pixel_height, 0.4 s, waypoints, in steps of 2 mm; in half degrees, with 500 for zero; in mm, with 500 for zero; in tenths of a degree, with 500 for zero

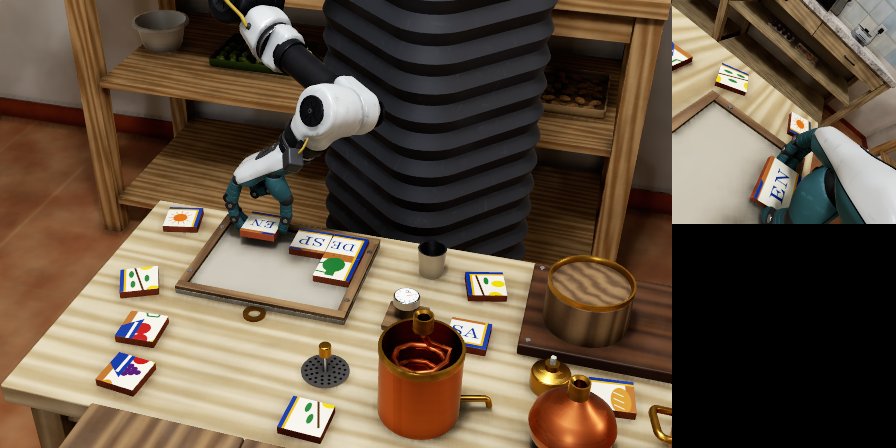R -117 780 1172, 0 100 0, -96 0 29, 50, tips 15 13 124, 24 78 125, 7 78 125, -10 42 56, -22 42 51. Base. Camera 1579, 0 56 83, 100 0 0

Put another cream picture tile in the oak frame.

R260222399500501500485t501513499i499493500m500493499r500500500l501499501 B500500500
